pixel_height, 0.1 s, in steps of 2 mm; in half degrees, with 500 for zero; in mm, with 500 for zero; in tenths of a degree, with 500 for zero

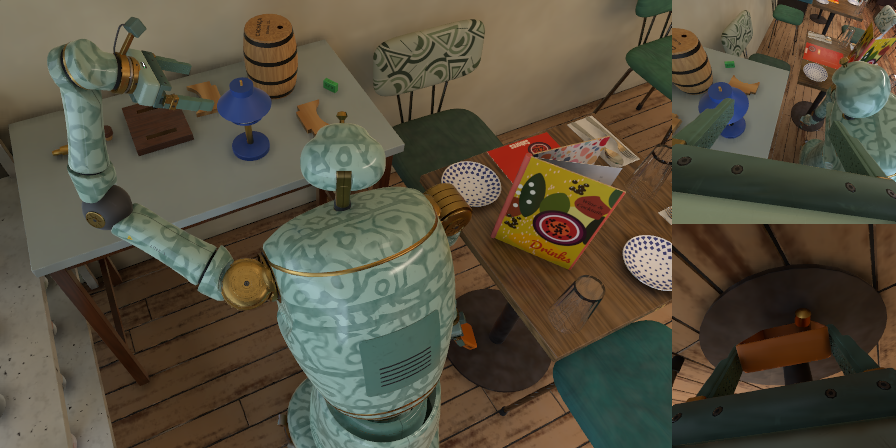R 462 1742 815, 40 92 5, -12 0 99, 90. L -258 665 811, 74 52 42, 49 1 -87, 110. Base. Camera 1850, 1 81 59, 100 -2 0

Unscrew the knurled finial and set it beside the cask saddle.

R457331054500500500490 L194085592
